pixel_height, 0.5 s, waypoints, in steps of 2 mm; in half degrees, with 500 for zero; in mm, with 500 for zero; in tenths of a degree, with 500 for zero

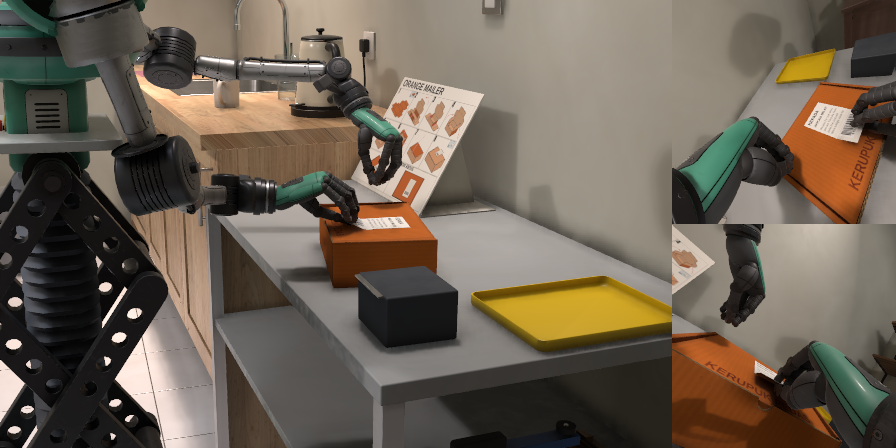R 21 384 1462, 75 65 8, 65 -76 4, 0, tips 15 41 124, 22 52 125, 4 54 124, -12 51 121, -28 50 109. L 75 344 1598, -8 98 -17, -89 0 46, 0, tips 15 -41 124, 21 -51 126, 5 -50 125, -13 -51 122, -27 -53 110. Base. Camera 1249, 0 26 96, 100 0 0

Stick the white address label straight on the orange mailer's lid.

R348216432500500500500t501512496i498491497m501498500r500496498l500500500 L389198444505522497500t501497499i499503499m500501499r500500500l500499500 B500500500
